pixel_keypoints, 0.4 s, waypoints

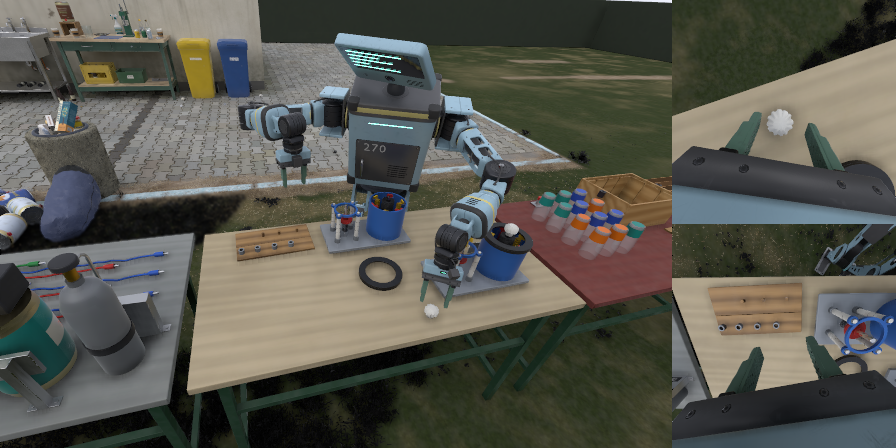R -151 -153 1140, -5 81 59, 89 -24 39, 60. L 306 238 977, -15 94 30, -95 -22 21, 62. Base. Camera 833, 4 -80 -59

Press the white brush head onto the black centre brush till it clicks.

R457389500447439500468433500 L605567515582613514609623514 B500500500
